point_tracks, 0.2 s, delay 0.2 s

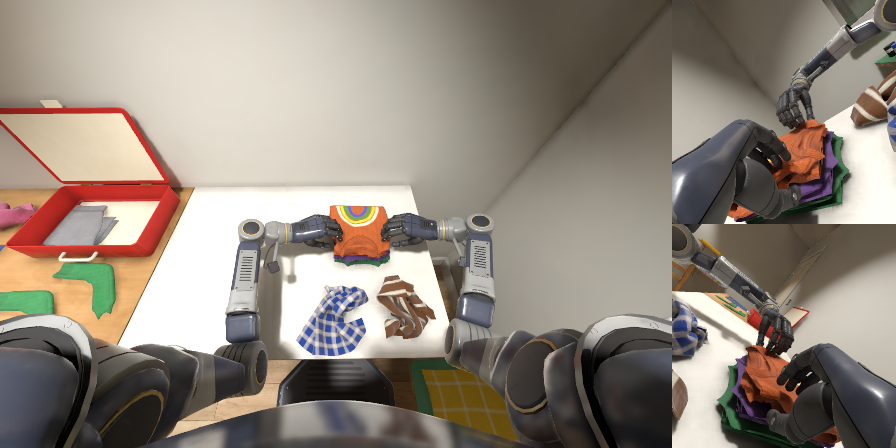R 168 52 694, -61 37 70, -78 -46 -42, 32, tips 15 23 124, 21 70 125, 4 70 126, -12 70 122, -27 73 109. L -10 54 693, 60 34 73, -77 51 39, 32, tips 15 -23 124, 21 -70 125, 4 -71 126, -12 -70 121, -27 -72 109. Base. Head 0 54. Camera 1430, 0 -58 -81
0: (423.4, 225.5, 0.609)
1: (394.7, 243.3, 0.705)
2: (383.4, 236.1, 0.683)
3: (0.015, 0.023, 0.124)
4: (0.021, 0.070, 0.125)
5: (0.004, 0.070, 0.126)
6: (-0.012, 0.070, 0.122)
7: (-0.027, 0.073, 0.109)
10: (304.8, 227.7, 0.606)
11: (325.5, 244.3, 0.703)
12: (338.3, 236.2, 0.683)
13: (0.015, -0.023, 0.124)
14: (0.021, -0.070, 0.125)
15: (0.004, -0.071, 0.126)
16: (-0.012, -0.070, 0.121)
17: (-0.027, -0.072, 0.109)
base: (0.000, 0.000, 0.000)
head: (0.001, 0.950)

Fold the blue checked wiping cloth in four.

0: (429.1, 224.8, 0.608)
1: (399.5, 242.7, 0.703)
2: (388.6, 235.5, 0.681)
6: (-0.013, 0.070, 0.122)
10: (299.3, 228.1, 0.603)
11: (320.8, 244.7, 0.700)
12: (333.5, 236.6, 0.680)
13: (0.015, -0.024, 0.124)
head: (0.003, 0.950)
